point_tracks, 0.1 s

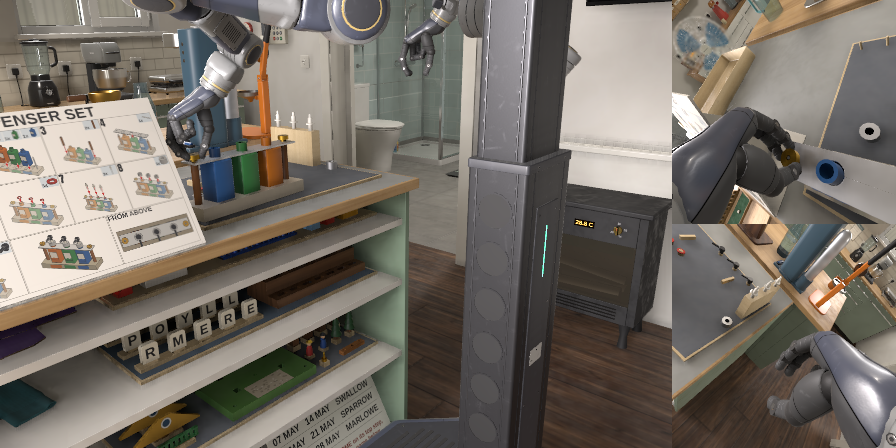R 221 -417 1545, 3 95 31, -87 -13 48, 34, tips 15 22 124, 24 72 126, 6 71 125, -10 40 66, -21 39 59. L -290 -143 1155, 3 95 31, 100 -5 6, 14, tips 21 -32 124, 24 -63 126, 5 -59 124, -10 -42 56, -22 -42 51. Base. Camera 1247, -3 -95 -32
0: (416.8, 23.2, 1.507)
1: (425.7, 69.9, 1.532)
2: (407.0, 69.9, 1.558)
3: (0.015, 0.022, 0.124)
4: (0.024, 0.072, 0.126)
5: (0.006, 0.071, 0.125)
6: (-0.010, 0.040, 0.066)
7: (-0.021, 0.039, 0.059)
10: (185.8, 92.2, 1.118)
11: (200.9, 152.1, 1.156)
12: (184.0, 152.9, 1.153)
13: (0.021, -0.032, 0.124)
14: (0.024, -0.063, 0.126)
15: (0.005, -0.059, 0.124)
16: (-0.010, -0.042, 0.056)
17: (-0.022, -0.042, 0.051)
base: (0.000, 0.000, 0.000)

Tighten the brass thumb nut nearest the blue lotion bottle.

0: (416.8, 23.2, 1.507)
1: (425.7, 69.9, 1.532)
2: (406.9, 69.9, 1.558)
7: (-0.021, 0.039, 0.058)
10: (185.5, 92.0, 1.118)
11: (197.3, 152.0, 1.156)
12: (187.3, 152.4, 1.156)
13: (0.012, -0.056, 0.114)
14: (0.021, -0.047, 0.120)
15: (0.006, -0.052, 0.121)
